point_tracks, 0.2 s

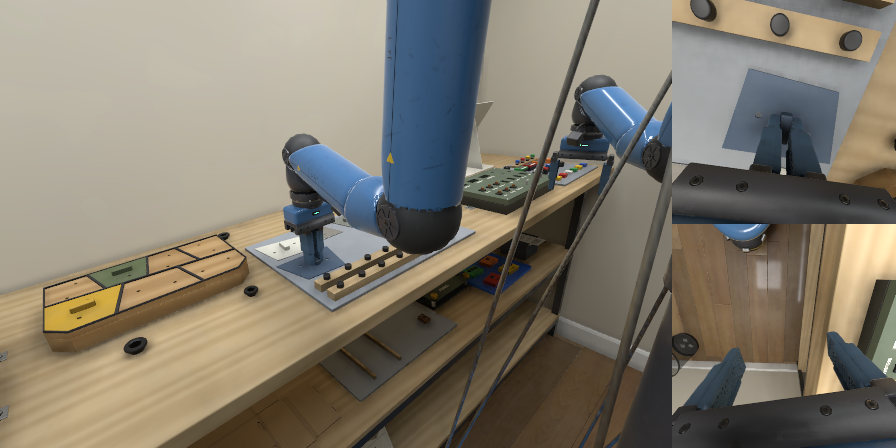R 609 -95 862, 6 92 38, -79 -19 59, 94. L -49 71 736, 6 92 38, -77 29 -57, 12. Base. Camera 364, -6 -92 -38
0: (584.9, 137.3, 0.817)
1: (602.8, 188.3, 0.829)
2: (548.8, 182.9, 0.896)
10: (307.2, 203.4, 0.691)
11: (306.3, 258.3, 0.727)
12: (318.4, 253.2, 0.746)
base: (0.000, 0.000, 0.000)

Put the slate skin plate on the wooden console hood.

0: (584.9, 137.3, 0.817)
1: (602.9, 188.3, 0.828)
2: (548.8, 182.8, 0.896)
10: (306.8, 199.3, 0.688)
11: (308.3, 253.6, 0.728)
12: (315.8, 250.5, 0.739)
